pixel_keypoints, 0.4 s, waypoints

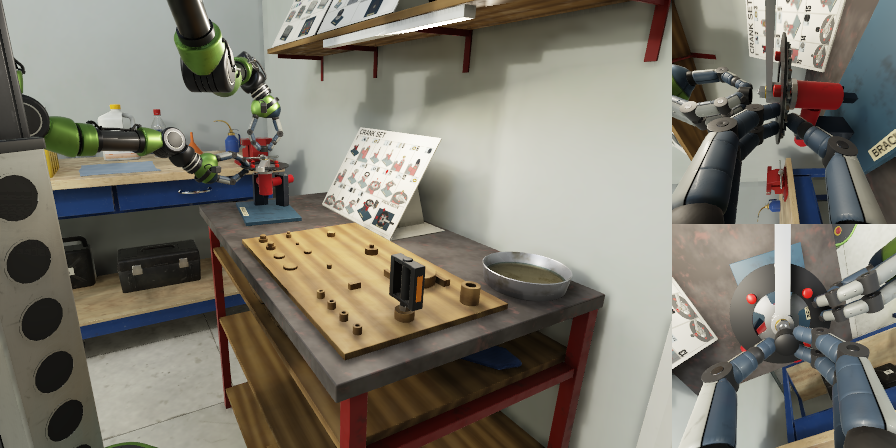R -224 -246 1301, -7 97 23, -98 -2 -18, 18, tips 0 -17 145, 12 18 146, -12 18 146. L -287 -174 1282, 81 -9 58, -8 97 25, 4, tips 0 10 145, 12 -11 146, -12 -11 146. Base. Camera 1223, 1 -95 -30

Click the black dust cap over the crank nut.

R428324496432384496425382498t500513495i500487495m500490497 L369416500407419499407412501t500489496i500508496m500508496 B500500500
